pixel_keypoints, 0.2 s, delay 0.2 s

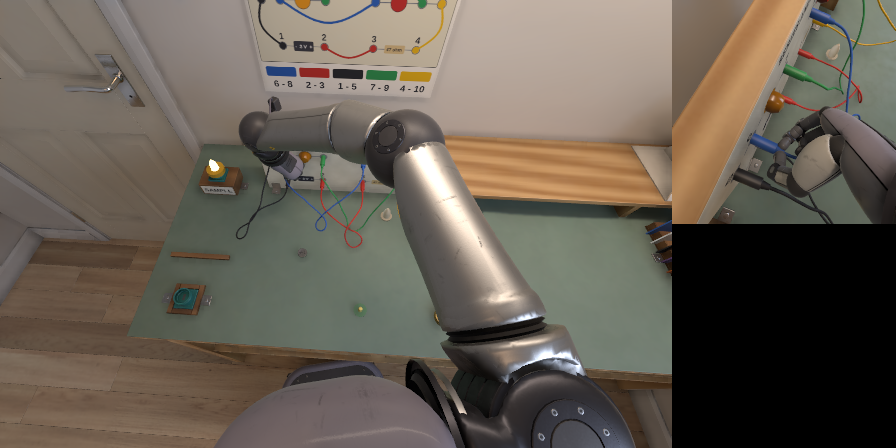R -130 -143 720, -42 -6 90, 80 45 40, 0, tips 13 30 90, 16 45 91, 6 37 53, -8 36 47. Base. Head -8 60. Camera 683, 0 -50 -86

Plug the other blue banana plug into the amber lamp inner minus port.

R463406495445412496452418496t502506497i502492496m500500500r500500500 B501500500 E499500
